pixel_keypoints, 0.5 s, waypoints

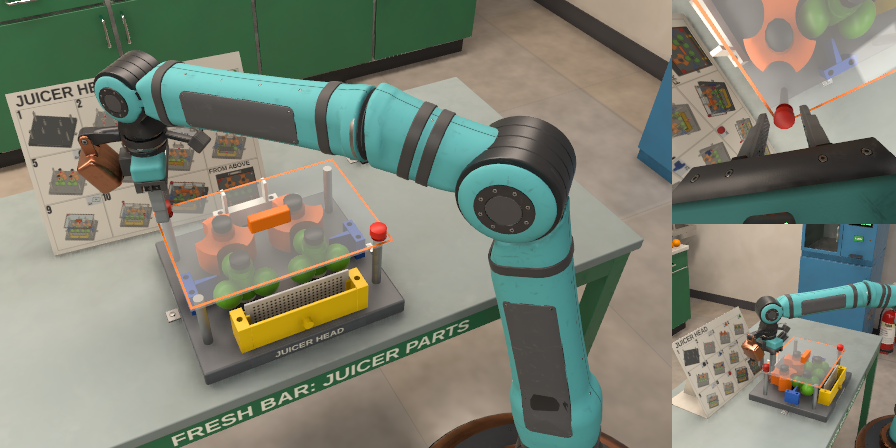R -288 -32 1101, 1 73 68, 16 67 -72, 43. Base. Camera 884, -1 -73 -68

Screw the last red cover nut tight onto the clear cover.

R312382500309465485344474516 B500500500
